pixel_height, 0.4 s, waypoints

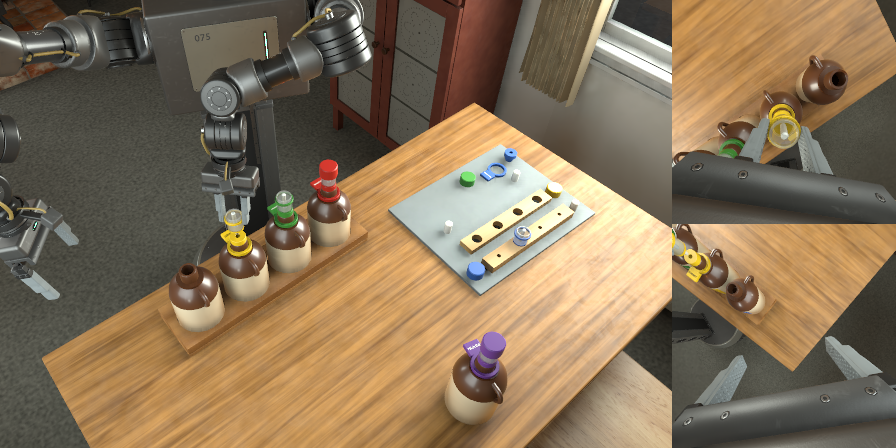R -493 844 625, 26 97 0, 1 0 -100, 110. L -220 950 834, -3 98 -21, -99 0 15, 41. Base. Camera 1234, 0 76 65, 100 0 0

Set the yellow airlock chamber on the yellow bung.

R060265388499500500500 L234219274500500500495 B500500500
